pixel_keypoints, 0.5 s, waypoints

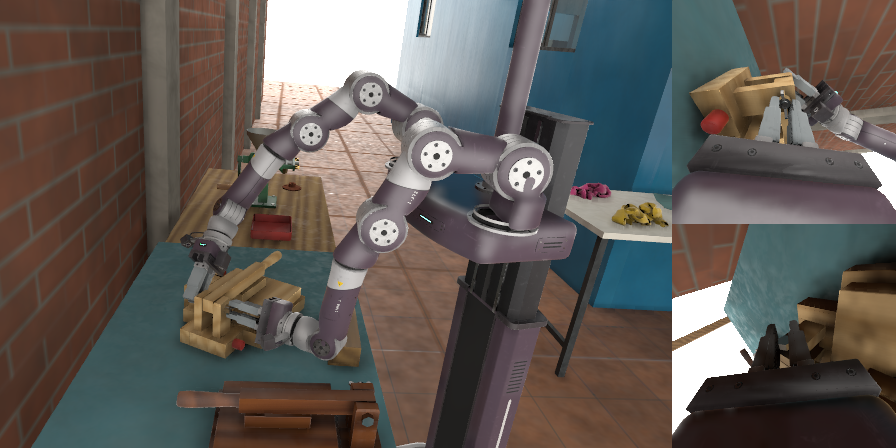R -321 163 1121, -28 87 -41, 18 46 87, 18. L -221 188 1093, -92 -22 33, 22 -97 -5, 15. Base. Camera 683, 10 -93 -35

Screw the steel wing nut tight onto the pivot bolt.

R377535499351598487364613512 L447650500403602499396648500 B500500500
